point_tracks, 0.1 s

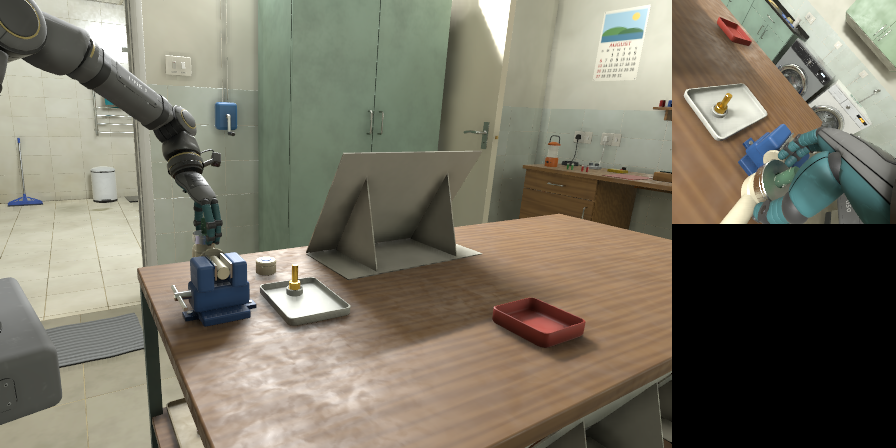R -240 19 821, -3 97 25, 59 22 -77, 53, tips 13 7 105, 20 72 105, 5 72 106. Base. Camera 350, 4 -97 -25
0: (202.0, 168.2, 0.790)
1: (197.8, 228.4, 0.849)
2: (212.3, 238.0, 0.793)
3: (0.013, 0.007, 0.105)
4: (0.020, 0.072, 0.105)
5: (0.005, 0.072, 0.106)
base: (0.000, 0.000, 0.000)

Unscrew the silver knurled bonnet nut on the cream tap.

0: (202.2, 168.8, 0.792)
1: (210.1, 228.5, 0.857)
2: (198.4, 239.3, 0.786)
